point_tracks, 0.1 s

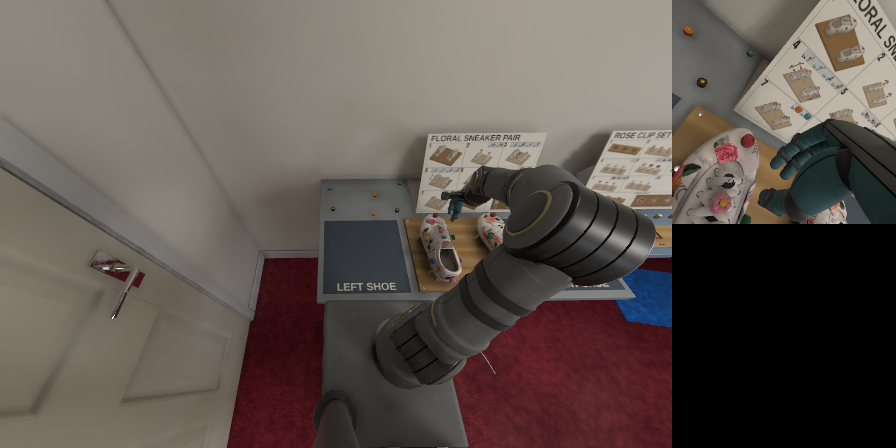R 373 -29 716, 0 74 68, 32 -64 70, 20, tips 13 22 104, 20 55 106, 4 55 105. Base. Head 0 56. Camera 1536, 0 -56 -83
0: (466.5, 181.6, 0.635)
1: (452.0, 217.9, 0.702)
2: (451.4, 210.1, 0.730)
3: (0.013, 0.022, 0.104)
4: (0.020, 0.055, 0.106)
5: (0.004, 0.055, 0.105)
base: (0.000, 0.000, 0.000)
head: (0.001, 0.978)

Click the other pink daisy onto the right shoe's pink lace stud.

0: (471.9, 177.7, 0.639)
1: (457.0, 216.0, 0.700)
2: (455.9, 204.1, 0.743)
3: (0.013, 0.012, 0.104)
4: (0.019, 0.067, 0.106)
5: (0.005, 0.067, 0.106)
